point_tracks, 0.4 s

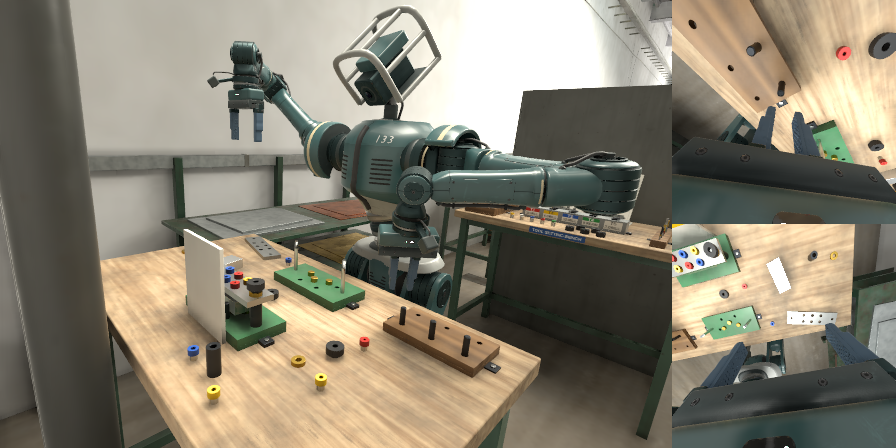R -248 -241 999, -5 97 25, -69 -21 69, 110. L 133 120 744, -5 91 42, -100 -6 1, 25. Base. Camera 402, 5 -97 -25
0: (244.5, 89.3, 0.970)
1: (257.8, 136.5, 0.954)
2: (233.3, 134.4, 1.044)
10: (407.8, 228.9, 0.694)
11: (389.2, 281.1, 0.744)
12: (411.0, 282.3, 0.743)
base: (0.000, 0.000, 0.000)

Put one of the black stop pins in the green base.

0: (244.4, 89.4, 0.970)
1: (257.6, 136.6, 0.954)
2: (233.2, 134.5, 1.044)
10: (411.2, 243.9, 0.692)
11: (392.7, 295.4, 0.742)
12: (414.6, 296.6, 0.741)
